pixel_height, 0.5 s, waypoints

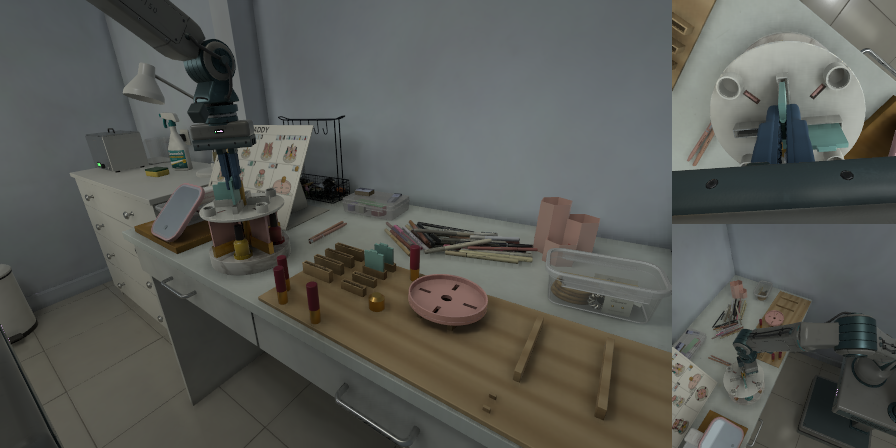R -223 161 658, 1 100 0, -100 1 -1, 4. Base. Camera 349, -2 37 93, 100 7 0

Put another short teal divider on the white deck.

R234191168500501500496 B500500500
